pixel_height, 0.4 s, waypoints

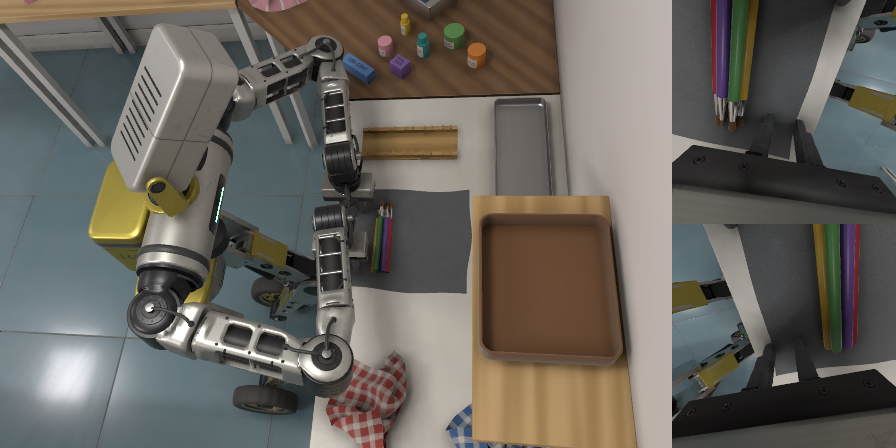R -187 1209 531, 0 100 0, 99 0 -11, 26. L -170 1209 671, 0 100 0, -99 0 11, 28. Base. Camera 1222, -15 88 46, 98 17 0

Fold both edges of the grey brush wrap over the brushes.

R348264011500500500494 L355208010500500500492
